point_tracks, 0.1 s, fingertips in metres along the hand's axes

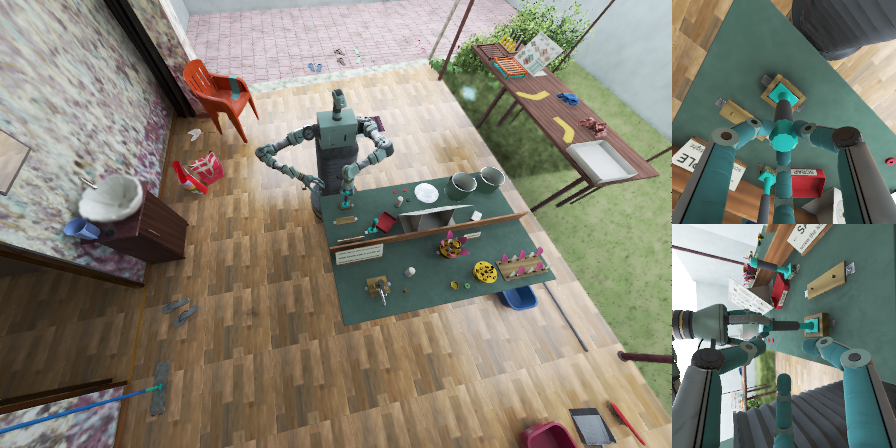R -103 -267 1639, 87 41 28, -30 -1 95, 48, tips 0 -32 146, 28 16 146, -27 16 146. L 81 -232 1662, -2 45 89, 15 -88 45, 24, tips 0 19 145, 17 -10 146, -18 -11 146. Base. Camera 1570, 2 -45 -89
0: (306.0, 178.9, 1.605)
1: (322.0, 185.8, 1.606)
2: (319.8, 187.2, 1.671)
3 thumb: (0.000, -0.032, 0.146)
4 index: (0.028, 0.016, 0.146)
5 middle: (-0.027, 0.016, 0.146)
10: (347.0, 181.9, 1.554)
11: (346.3, 189.3, 1.672)
12: (345.5, 194.2, 1.652)
13 thumb: (0.000, 0.019, 0.145)
14 index: (0.017, -0.010, 0.146)
15 middle: (-0.018, -0.011, 0.146)
base: (0.000, 0.000, 0.000)

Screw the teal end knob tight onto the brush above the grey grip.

0: (306.0, 178.9, 1.605)
1: (322.0, 185.8, 1.606)
2: (319.8, 187.1, 1.671)
5 middle: (-0.028, 0.015, 0.146)
10: (347.0, 181.8, 1.555)
11: (346.7, 189.4, 1.671)
12: (345.1, 194.0, 1.653)
13 thumb: (0.000, -0.011, 0.125)
14 index: (-0.022, 0.012, 0.112)
15 middle: (0.021, 0.012, 0.113)
